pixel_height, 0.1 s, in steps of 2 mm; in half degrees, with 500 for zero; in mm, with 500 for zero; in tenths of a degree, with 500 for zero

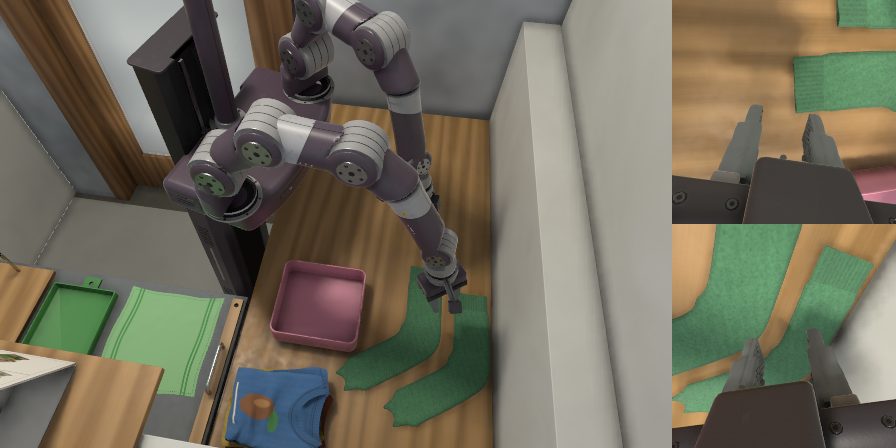R 240 1037 484, 21 98 -6, 91 -17 37, 40. L 215 1038 675, 22 95 -23, -36 -14 -92, 38. Base. Camera 1957, -1 83 56, 100 1 0

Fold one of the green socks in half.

R443302455500500500500 L423233455 B500500500
